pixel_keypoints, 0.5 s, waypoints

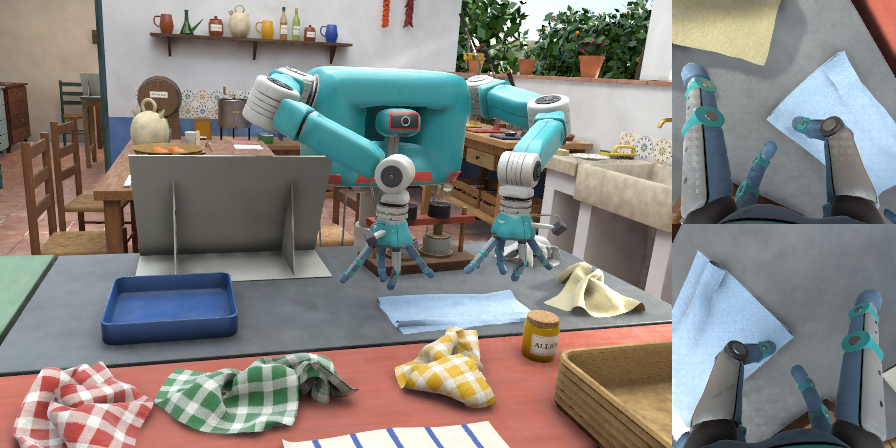R 101 111 1137, -5 96 26, -24 -27 93, 28, tips 0 -21 123, 90 0 114, 0 21 123, -92 0 112. L 357 100 1185, -2 97 23, 24 23 -94, 28, tips 0 21 123, 92 0 112, 0 -21 123, -94 0 111. Base. Camera 452, 4 -96 -26

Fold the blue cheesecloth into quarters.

R552520513553614511544598515i504500497m500500500r496500496 L671516510672605510660593510i504500496m500500500r497500497 B500500500
